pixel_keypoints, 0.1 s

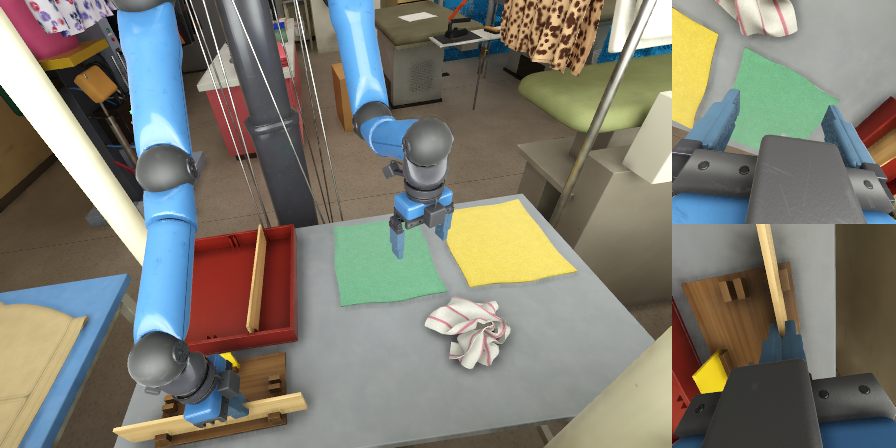R -180 343 608, 32 69 65, 14 65 -75, 5. L 171 35 666, 12 74 66, -91 35 -23, 94. Base. Camera 708, -12 -74 -66

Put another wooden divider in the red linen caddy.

R364734490403762488402778494 L586454500 B500500500
